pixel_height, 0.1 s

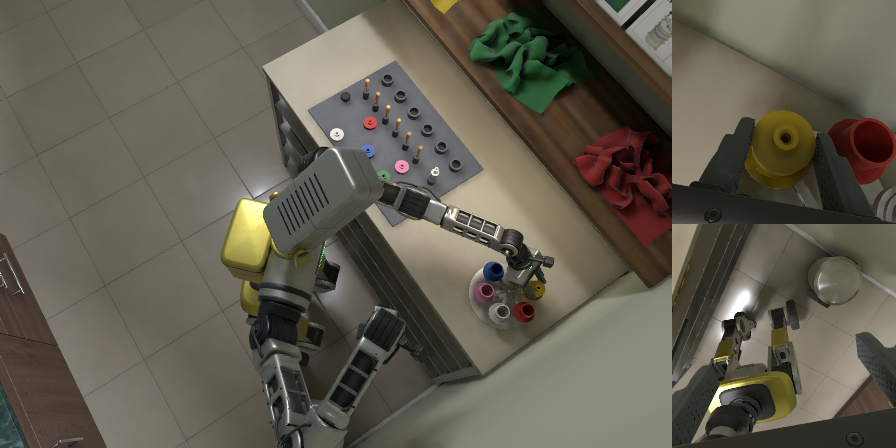R 98 1193 136, 0 100 0, -24 0 -97, 110. L 611 1562 339, 55 70 -45, -64 0 -77, 47. Base. Camera 1666, 1 95 32, 100 -1 0

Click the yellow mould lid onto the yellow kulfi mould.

R374341473 L535286103500500501511 B500500500
